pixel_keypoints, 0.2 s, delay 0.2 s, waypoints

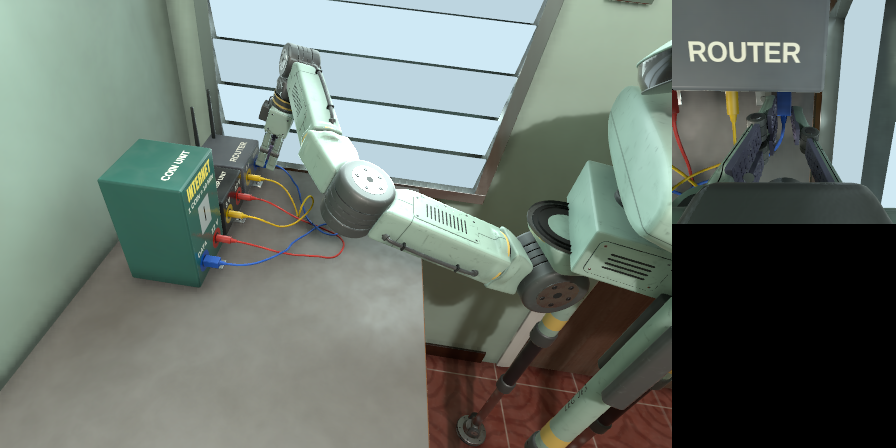R -164 -158 988, -37 68 63, 12 -64 76, 16. Base. Camera 597, 8 -75 -65

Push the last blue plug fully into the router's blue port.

R443339502427405508429398496 B500500500
